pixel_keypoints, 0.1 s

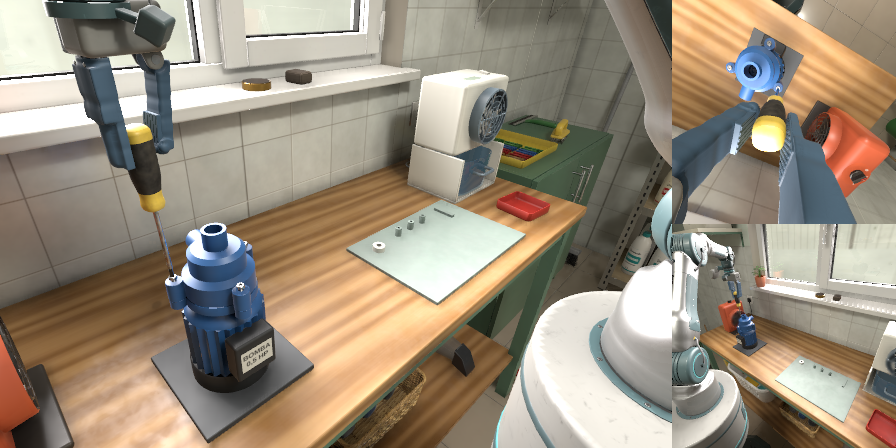R -228 -75 437, -3 86 51, -59 40 -70, 28. Base. Camera 539, 3 -86 -50

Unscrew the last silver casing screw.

R265218486299396469289406506 B500500500
